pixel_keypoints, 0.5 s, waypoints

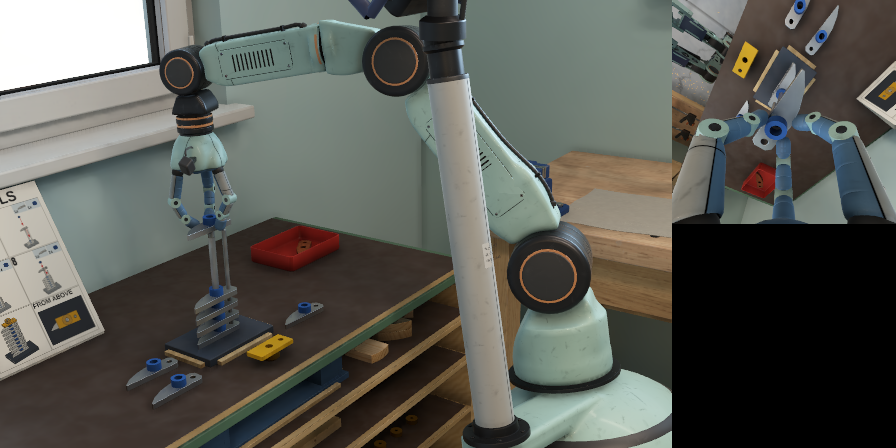R -218 -7 1509, 6 95 29, -84 -11 54, 29, tips 0 -29 147, 16 10 145, -18 9 145. Base. Camera 707, -4 -95 -32

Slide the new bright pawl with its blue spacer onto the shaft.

R364421509379526511364522505t500511496i497493497m500495499 B500500500
